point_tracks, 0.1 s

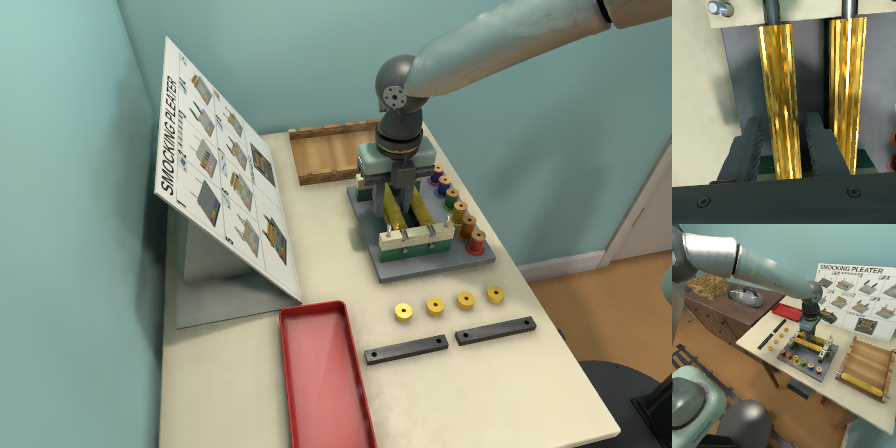R 93 -30 795, 1 71 71, 98 -16 15, 34. Camera 612, -1 -71 -71
0: (396.4, 146.4, 0.710)
1: (374.9, 207.7, 0.791)
2: (405.7, 202.7, 0.799)

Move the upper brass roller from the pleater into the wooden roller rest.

0: (396.4, 146.2, 0.710)
1: (375.9, 207.4, 0.791)
2: (404.7, 202.7, 0.799)
